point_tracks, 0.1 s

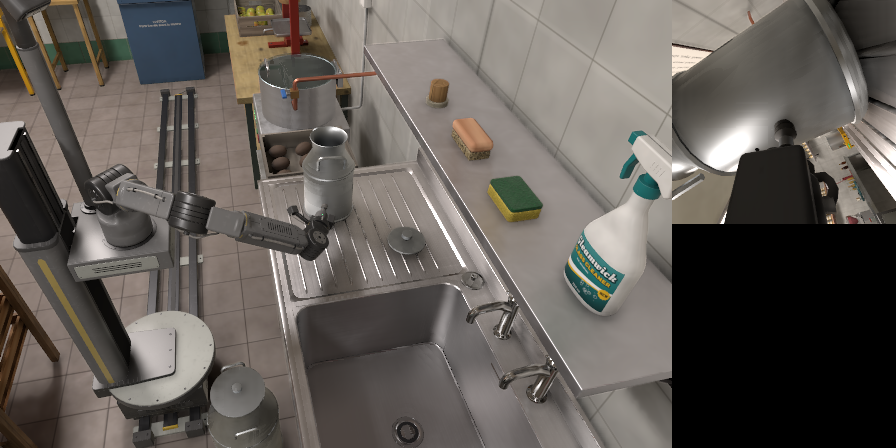R -36 -59 1554, 16 -60 79, -29 73 62, 0. Camera 1992, 2 -73 -68
0: (316.7, 227.1, 1.459)
1: (324.7, 202.0, 1.548)
2: (323.0, 206.7, 1.560)

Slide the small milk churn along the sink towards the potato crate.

0: (316.7, 226.9, 1.459)
1: (326.4, 196.9, 1.535)
2: (321.2, 211.2, 1.572)
